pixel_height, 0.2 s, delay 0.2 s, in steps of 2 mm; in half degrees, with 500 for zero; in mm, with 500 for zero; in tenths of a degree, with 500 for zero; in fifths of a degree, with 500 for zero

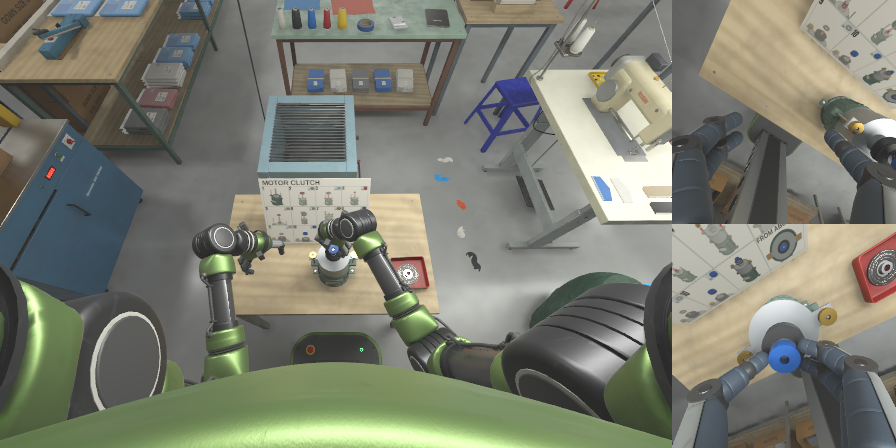R -9 833 334, 1 100 -1, 92 -1 -39, 32, tips 0 -25 145, 12 24 146, -12 24 146. L -218 799 282, 0 100 0, 86 0 51, 89, tips 0 54 145, 12 -53 146, -12 -53 146. Base. Head 0 63. Camera 1824, 0 89 45, 100 0 0

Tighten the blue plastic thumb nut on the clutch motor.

R332248496500381501506t500497500i500502500m500502500 L265259513500500500501t500500500i500500500m500500500 B500500500
